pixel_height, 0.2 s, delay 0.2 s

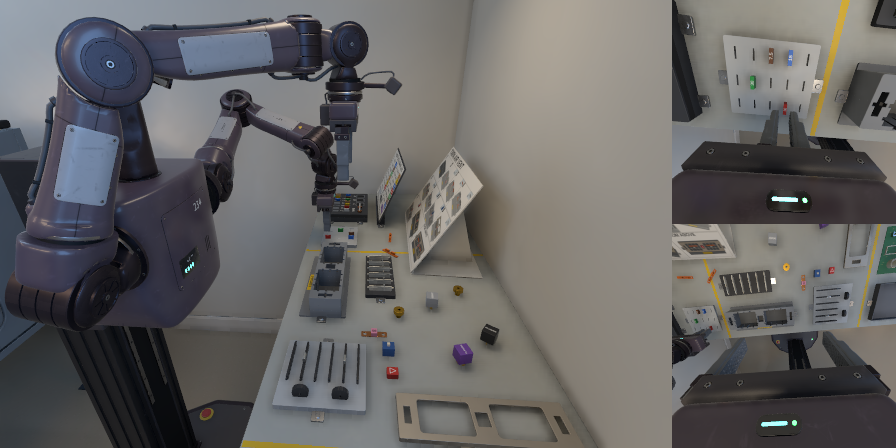R 15 181 651, 0 100 0, -9 0 -100, 110. L -37 480 994, 0 100 1, -8 1 -100, 14. Base. Camera 536, -1 43 90, 100 2 0

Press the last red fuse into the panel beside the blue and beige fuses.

R344164355500500500500 L327233029499500500500 B500500500
